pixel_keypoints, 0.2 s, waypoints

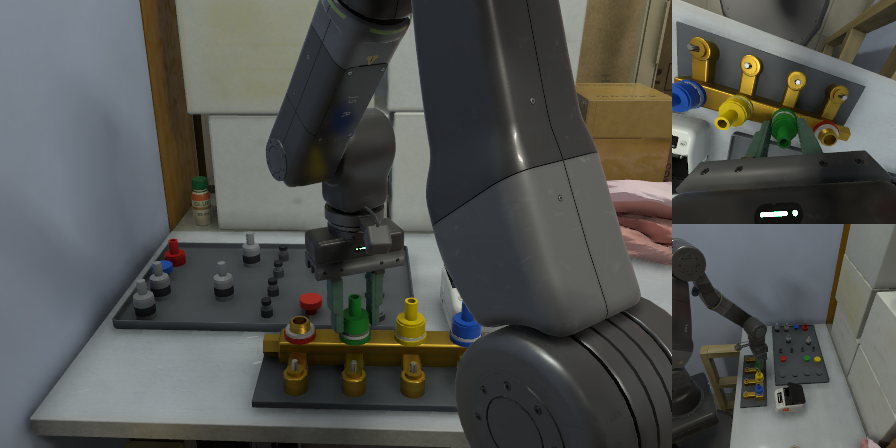R 24 118 756, 2 92 39, -94 15 -31, 37. Base. Camera 1228, -1 -92 -39

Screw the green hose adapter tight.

R517507501524635494510640509 B500500500
